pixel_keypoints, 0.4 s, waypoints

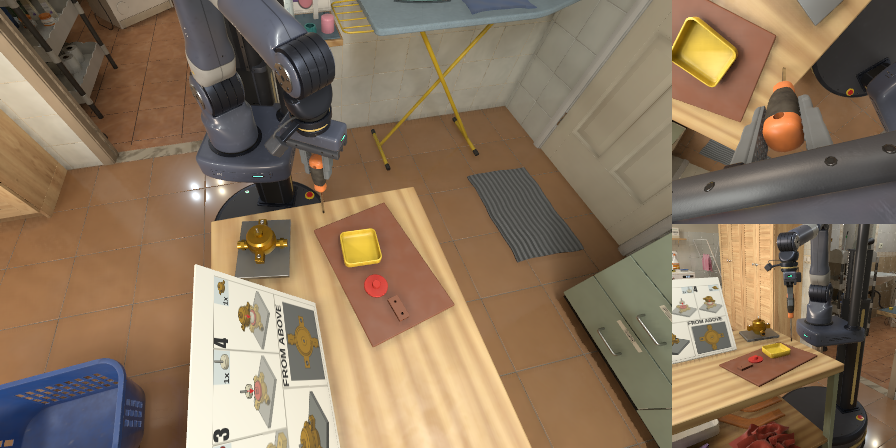R -36 -112 625, 4 49 87, -93 -31 21, 31. Base. Camera 1507, 0 -54 -84

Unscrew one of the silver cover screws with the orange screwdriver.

R470321454483410450475389466 B500500500
